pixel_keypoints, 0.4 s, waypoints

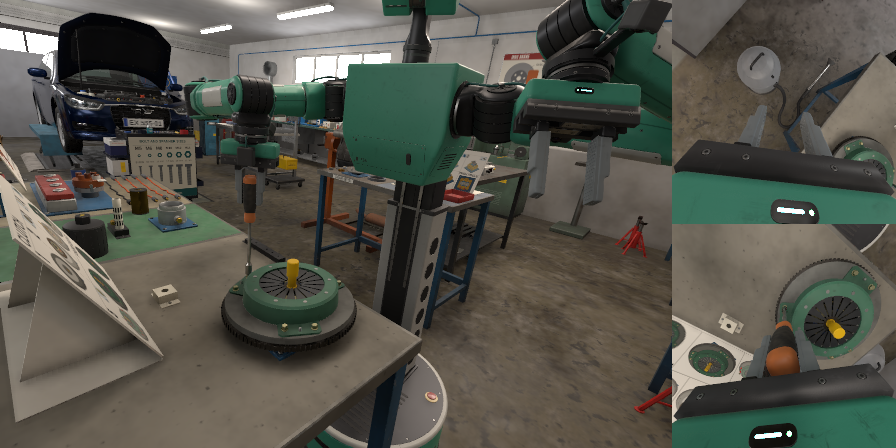R -186 -56 718, -10 94 33, 99 10 0, 29. L 255 -38 370, -20 97 -16, -96 -16 22, 45. Base. Camera 445, 9 -94 -33

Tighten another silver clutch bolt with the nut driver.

R415382503410466503418466503 L735303501 B500500501
